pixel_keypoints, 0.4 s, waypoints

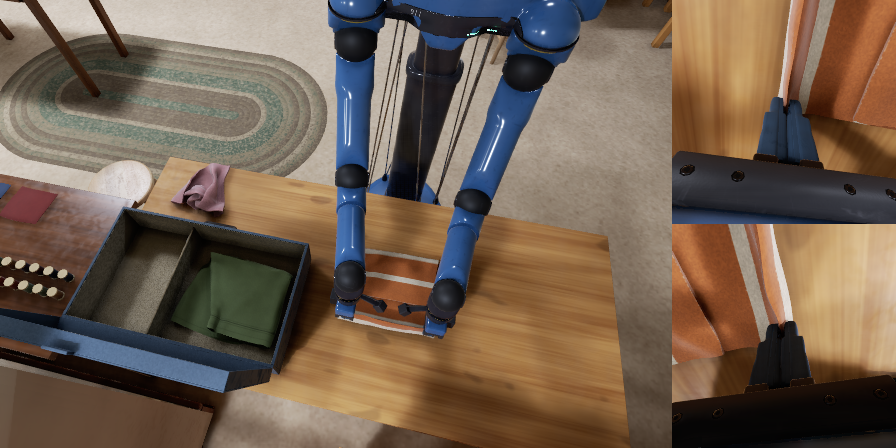R 31 252 1129, -1 57 82, -22 80 -56, 5. L 256 293 1104, -1 57 82, 23 -80 56, 4. Base. Camera 1170, -1 -48 -88

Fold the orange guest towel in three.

R515574507513608494512615497 L603599508593632495593639497
